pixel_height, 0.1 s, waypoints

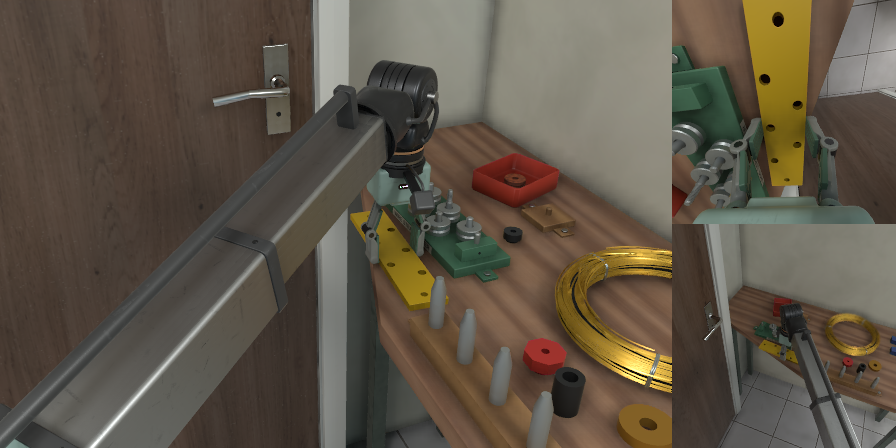R 82 504 809, 0 100 0, -96 0 -28, 53. Base. Camera 519, 0 50 87, 100 0 0

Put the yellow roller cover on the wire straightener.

R394245019500499500490 B500500500
